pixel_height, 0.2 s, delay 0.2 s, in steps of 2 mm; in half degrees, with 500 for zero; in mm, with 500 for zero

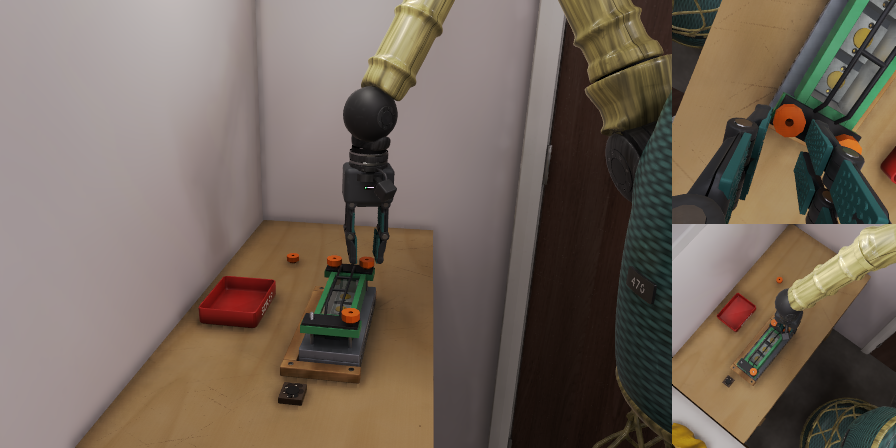R 54 379 937, -1 100 0, -100 -1 -6, 32. Camera 1364, 0 34 94, 100 -1 0

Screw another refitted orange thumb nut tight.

R365248492500505500491
